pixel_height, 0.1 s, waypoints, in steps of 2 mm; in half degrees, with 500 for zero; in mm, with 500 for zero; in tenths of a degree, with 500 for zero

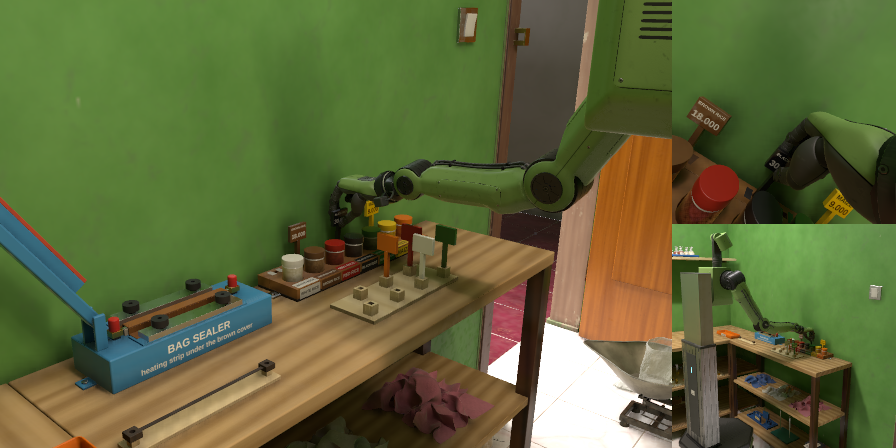R 13 421 1359, -34 87 36, -64 -50 58, 5, tips 15 37 125, 24 56 126, 6 57 126, -10 43 56. Base. Camera 1320, 0 30 95, 100 -1 0

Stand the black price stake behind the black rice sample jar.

R338220446502499502495t502512496i498492497m500496498r500500500
